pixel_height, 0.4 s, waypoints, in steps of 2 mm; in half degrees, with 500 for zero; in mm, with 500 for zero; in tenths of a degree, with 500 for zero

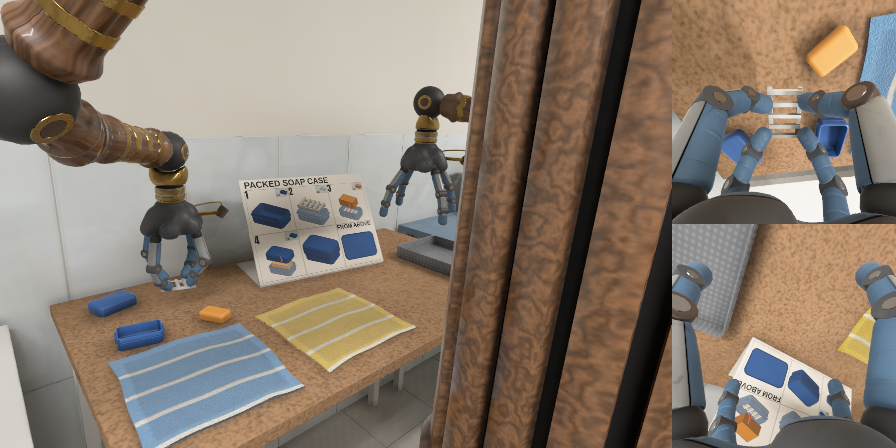R 240 261 1110, 0 100 0, -93 0 -36, 195, tips 0 -110 179, 109 0 179, 0 109 179, -109 0 179. L -345 383 863, 0 100 1, 97 1 -26, 50, tips 0 36 176, 31 0 176, 3 -34 177, -35 3 177. Base. Camera 1292, 1 27 96, 100 -4 0

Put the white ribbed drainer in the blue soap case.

R418208516500500500500 L138295454499501500485t500498499i498500499m497506498r506497498 B501500500
